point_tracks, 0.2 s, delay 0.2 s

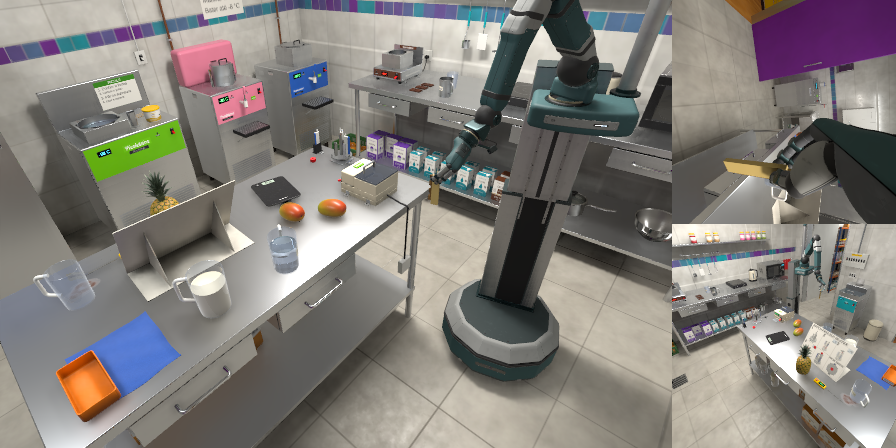R 323 -144 1227, -49 53 70, -43 55 -72, 1, tips 15 38 123, 21 54 125, 4 54 125. Base. Camera 1823, -5 -81 -59
0: (463.1, 153.4, 1.143)
1: (436.9, 176.5, 1.234)
2: (435.3, 179.5, 1.219)
3: (0.015, 0.038, 0.123)
4: (0.021, 0.054, 0.125)
5: (0.004, 0.054, 0.125)
base: (0.000, 0.000, 0.000)

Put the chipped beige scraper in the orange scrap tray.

0: (463.6, 153.3, 1.143)
1: (437.3, 176.6, 1.233)
2: (435.8, 179.5, 1.219)
3: (0.020, 0.077, 0.100)
4: (0.019, 0.026, 0.108)
5: (0.005, 0.037, 0.115)
base: (0.019, 0.000, -0.033)
